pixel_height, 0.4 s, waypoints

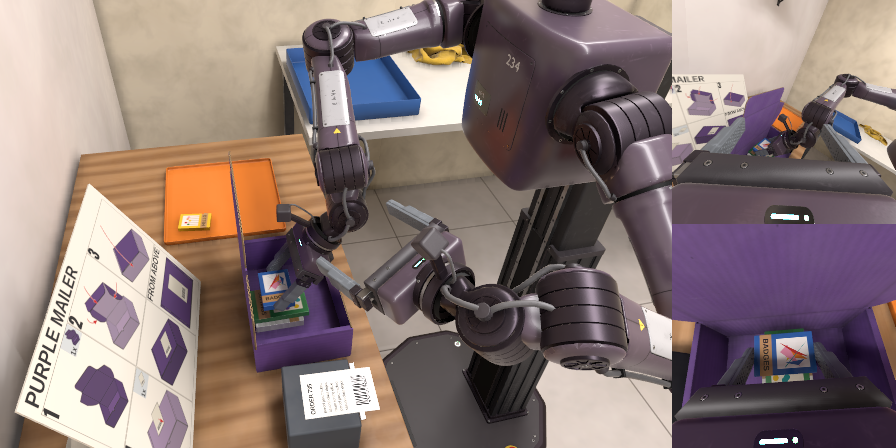R -83 739 675, -58 80 -14, -23 0 97, 84. L 48 451 494, -60 17 78, 73 -27 63, 110. Base. Camera 816, 2 65 76, 100 -3 0

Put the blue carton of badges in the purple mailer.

R277293051500500500493 L361237366 B500500500
